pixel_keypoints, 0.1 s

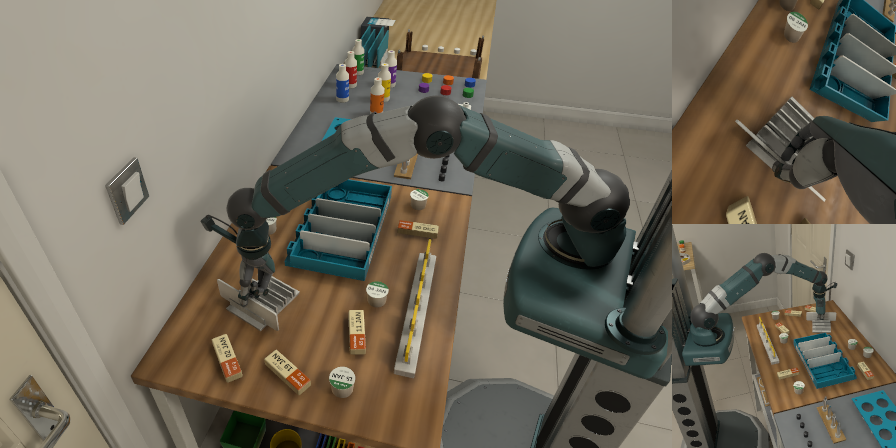R -188 161 1061, -34 93 16, 47 3 88, 0, tips 17 48 121, 18 60 108, 6 44 74. Base. Camera 866, -1 -76 -65

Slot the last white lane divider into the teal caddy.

R428531496t502508496i500498500m500500500 B500500500
